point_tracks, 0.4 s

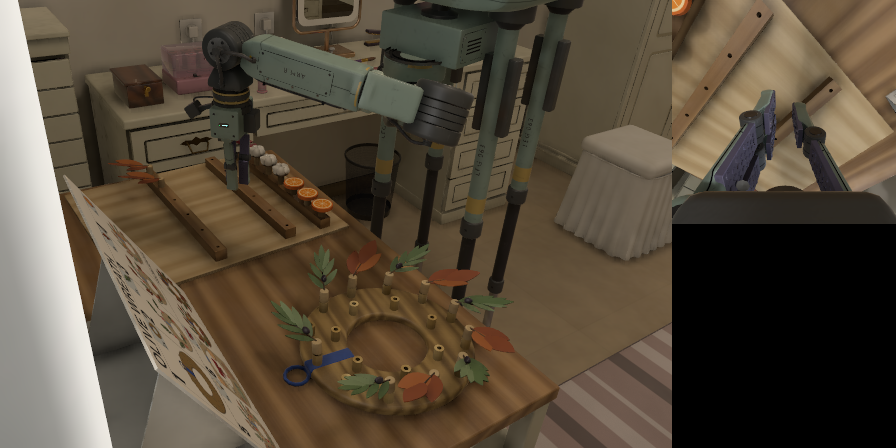R -189 -87 1141, -5 85 52, -20 50 -84, 17. Base. Camera 672, 5 -85 -52
0: (231.3, 115.8, 1.079)
1: (237.4, 172.2, 1.157)
2: (230.6, 180.8, 1.126)
base: (0.000, 0.000, 0.000)

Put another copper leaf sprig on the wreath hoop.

0: (190.6, 98.8, 1.139)
1: (203.7, 155.4, 1.210)
2: (186.0, 159.1, 1.193)
